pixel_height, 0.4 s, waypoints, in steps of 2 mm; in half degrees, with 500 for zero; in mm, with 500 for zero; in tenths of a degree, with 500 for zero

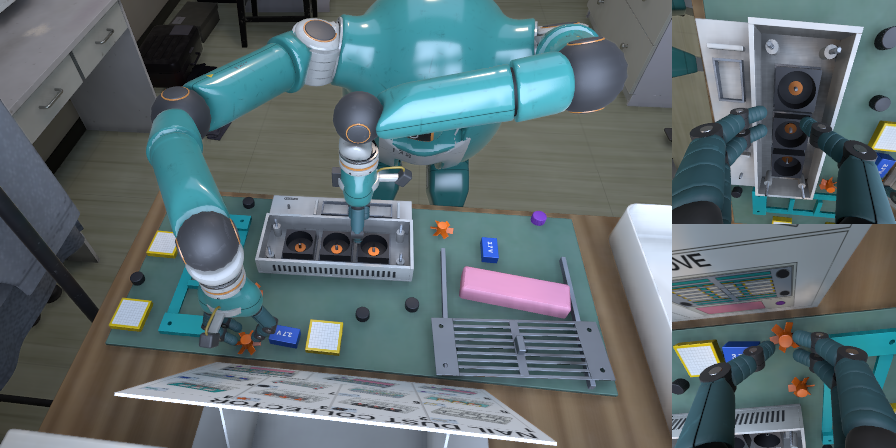R -166 673 354, 1 100 1, -99 0 17, 19, tips 0 -18 145, 12 18 146, -12 17 146. L 18 640 547, 0 100 3, -7 3 -100, 36, tips 0 26 146, 12 -27 146, -12 -27 146. Base. Camera 1519, -3 76 65, 100 3 0

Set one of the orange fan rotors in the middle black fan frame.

R245337415500500500501t500500500i500500500m500500500 L408210444499493500487t500497500i500503500m500503500 B500500500
